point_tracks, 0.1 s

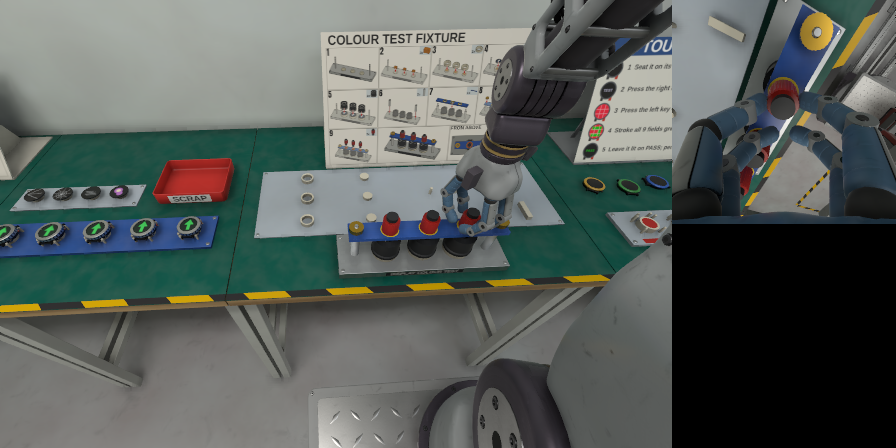R 239 -10 554, 0 63 78, 51 67 -54, 26, tips 18 -22 147, 18 21 146, -18 13 144, -18 -13 144. Base. Head -4 51. Camera 546, 0 -63 -78
0: (491.1, 166.8, 0.461)
1: (455.8, 209.4, 0.567)
2: (474.6, 226.0, 0.542)
3: (0.018, -0.022, 0.147)
4: (0.018, 0.021, 0.146)
5: (-0.018, 0.013, 0.144)
6: (-0.018, -0.013, 0.144)
base: (0.000, 0.000, 0.000)
head: (-0.066, 0.887)

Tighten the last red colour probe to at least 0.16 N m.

0: (488.3, 163.8, 0.466)
1: (458.3, 205.7, 0.573)
2: (467.7, 223.9, 0.545)
3: (0.018, -0.023, 0.147)
4: (0.018, 0.022, 0.146)
5: (-0.018, 0.015, 0.145)
6: (-0.018, -0.015, 0.145)
